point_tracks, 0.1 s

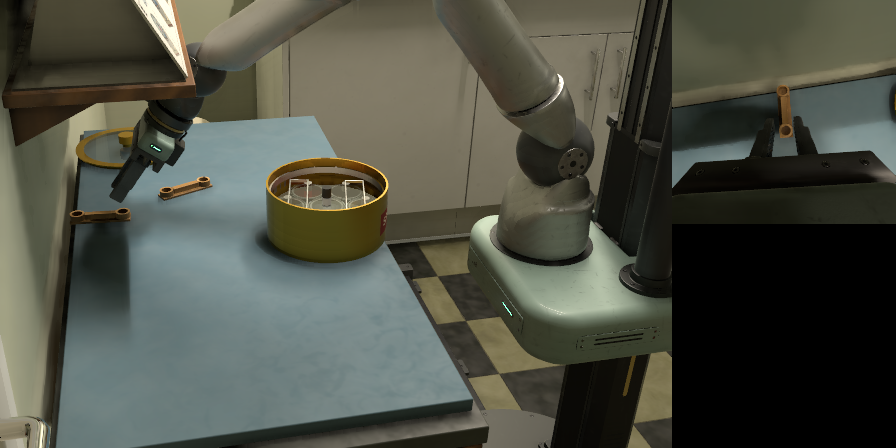R -327 -54 1262, -59 75 30, -16 -47 87, 25. Base. Camera 1452, 2 -88 -48
0: (160.9, 124.9, 1.226)
1: (118.0, 193.7, 1.242)
2: (120.0, 180.7, 1.282)
base: (0.000, 0.000, 0.000)

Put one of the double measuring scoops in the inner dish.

0: (158.8, 125.9, 1.226)
1: (115.5, 194.3, 1.243)
2: (117.7, 181.3, 1.282)
